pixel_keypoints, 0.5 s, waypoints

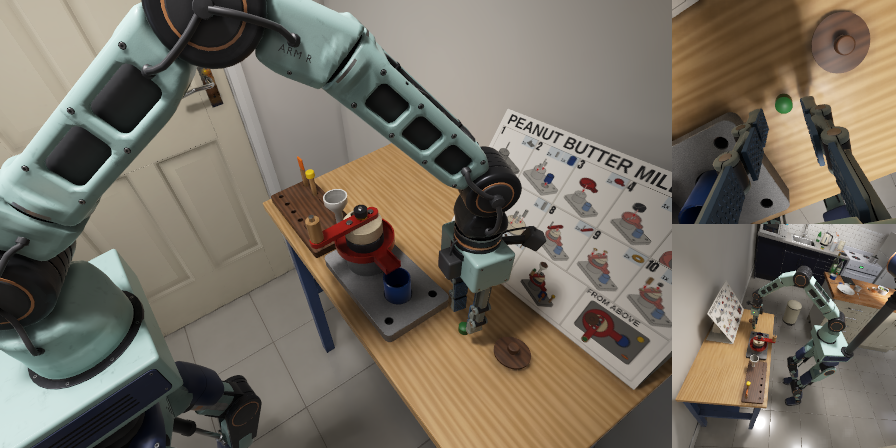R 227 152 651, 15 73 67, 29 61 -74, 37. Base. Camera 640, -16 -73 -67

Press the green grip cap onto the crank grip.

R634573520619618517637657518 B500500500
